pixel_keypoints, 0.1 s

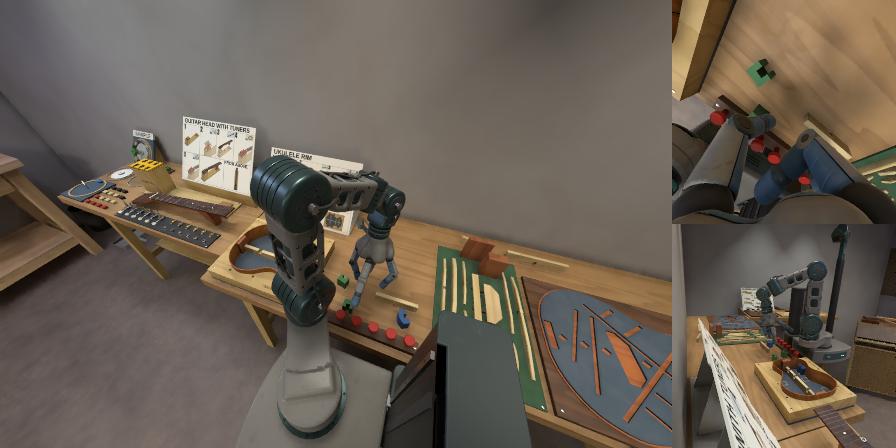R 98 164 686, -10 86 49, 91 28 -31, 56, tips 0 -28 163, -24 0 99, 0 47 158, -126 0 136. Base. Head -69 43. Camera 694, 0 -73 -68

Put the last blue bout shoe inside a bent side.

R556549453533580483556607449t500500501i500500501m500500500 B500500500 E500500
